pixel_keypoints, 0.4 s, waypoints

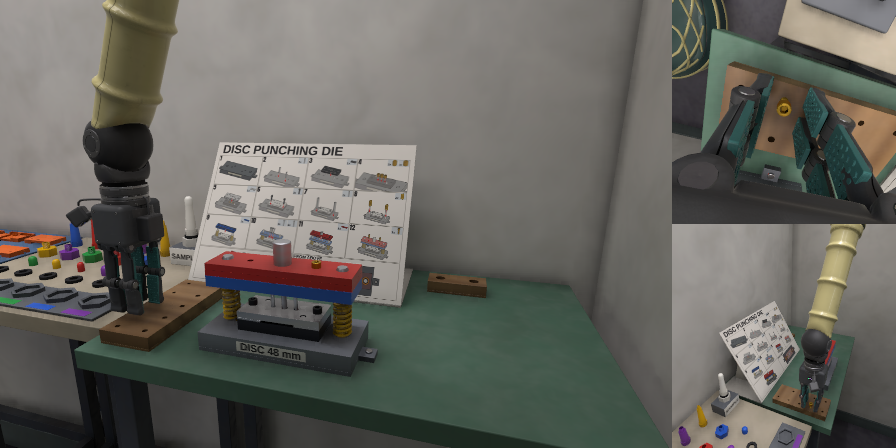R -305 110 638, -1 97 24, 28 -23 93, 31. Base. Camera 1114, 0 -97 -24

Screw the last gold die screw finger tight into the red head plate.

R293492500297609524306602478 B500500500
